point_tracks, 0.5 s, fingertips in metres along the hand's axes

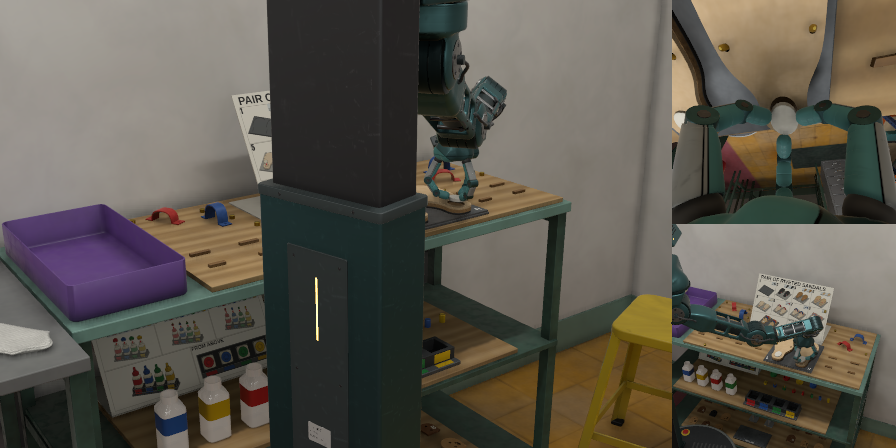R 273 -56 1981, 5 97 25, 99 -3 -10, 32, tips 0 -24 136, 21 12 136, -21 12 136. Base. Camera 636, -1 -95 -32
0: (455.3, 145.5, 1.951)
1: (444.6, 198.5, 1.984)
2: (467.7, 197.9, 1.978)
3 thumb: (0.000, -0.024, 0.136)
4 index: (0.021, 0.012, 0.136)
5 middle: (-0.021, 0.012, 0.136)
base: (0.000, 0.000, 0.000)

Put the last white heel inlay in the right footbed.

0: (452.5, 148.4, 1.960)
1: (447.9, 201.9, 1.985)
2: (464.4, 200.7, 1.981)
3 thumb: (0.000, -0.020, 0.134)
4 index: (0.017, 0.007, 0.133)
5 middle: (-0.018, 0.010, 0.134)
